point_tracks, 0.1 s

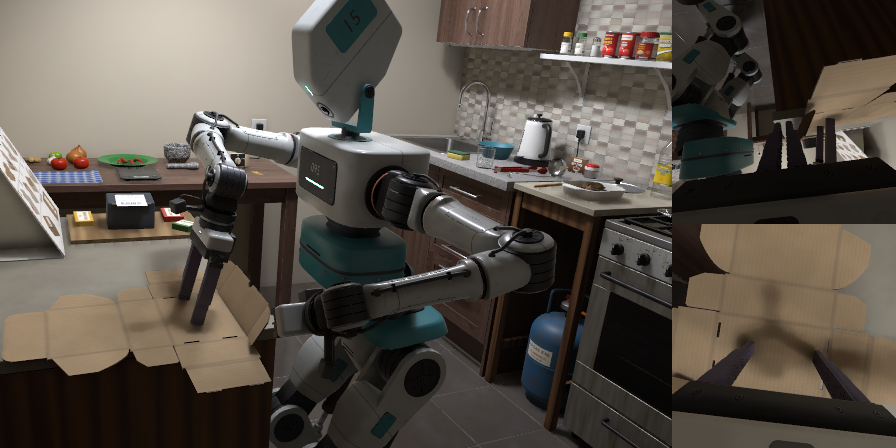R -286 161 1218, -31 94 16, -42 -29 86, 109. L -92 187 1106, -41 26 87, -90 4 -43, 8. Base. Camera 1385, 9 -96 -28
0: (206.9, 248.1, 1.199)
1: (197.7, 318.3, 1.163)
2: (183.2, 292.1, 1.273)
10: (308.5, 318.4, 1.001)
11: (276.1, 327.8, 1.100)
12: (290.8, 326.1, 1.112)
base: (0.000, 0.000, 0.000)

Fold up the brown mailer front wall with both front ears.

0: (206.0, 254.5, 1.203)
1: (197.4, 324.8, 1.167)
2: (183.0, 297.9, 1.278)
10: (300.9, 319.3, 1.000)
11: (261.6, 329.5, 1.093)
12: (292.5, 325.7, 1.118)
base: (0.000, 0.000, -0.001)
